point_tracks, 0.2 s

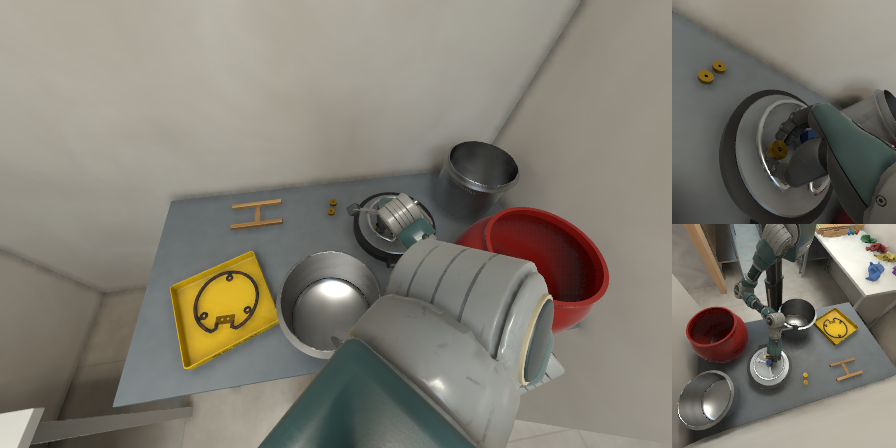R 140 2 760, 1 56 83, 15 -82 56, 29, tips 18 25 125, 25 69 125, 6 69 125, -10 43 57, -22 41 51. Base. Head -48 56. Camera 734, 0 -56 -83
0: (387.3, 198.3, 0.661)
1: (380.4, 230.3, 0.746)
2: (381.2, 217.2, 0.774)
3: (0.018, 0.025, 0.125)
4: (0.025, 0.069, 0.125)
5: (0.006, 0.069, 0.125)
6: (-0.010, 0.043, 0.057)
7: (-0.022, 0.041, 0.051)
base: (0.000, 0.000, 0.000)
head: (-0.838, 0.976)

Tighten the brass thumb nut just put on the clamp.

0: (387.5, 198.4, 0.660)
1: (385.0, 230.5, 0.745)
2: (376.8, 216.8, 0.774)
3: (0.015, 0.022, 0.124)
4: (0.025, 0.071, 0.125)
5: (0.006, 0.071, 0.125)
6: (-0.010, 0.042, 0.061)
7: (-0.021, 0.039, 0.056)
head: (-0.837, 0.976)
